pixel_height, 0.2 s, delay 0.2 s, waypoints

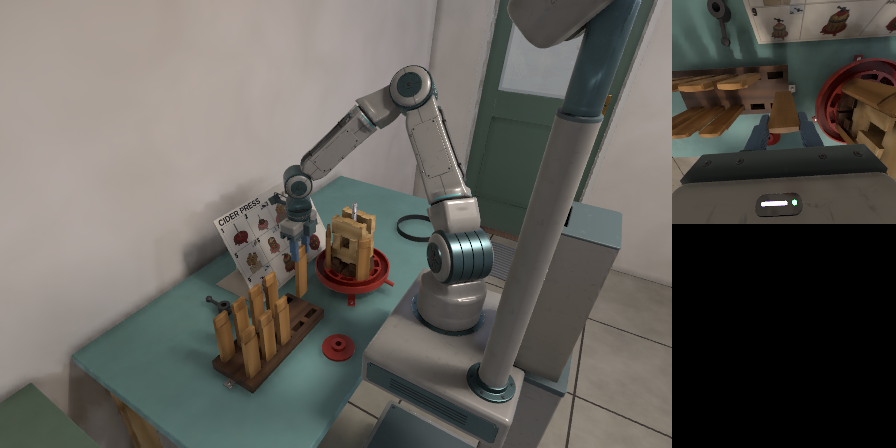R -93 673 929, 0 100 0, 50 0 86, 40. Base. Camera 894, 1 53 85, 100 -1 0

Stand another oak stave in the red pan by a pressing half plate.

R350239259499483500490 B500500500
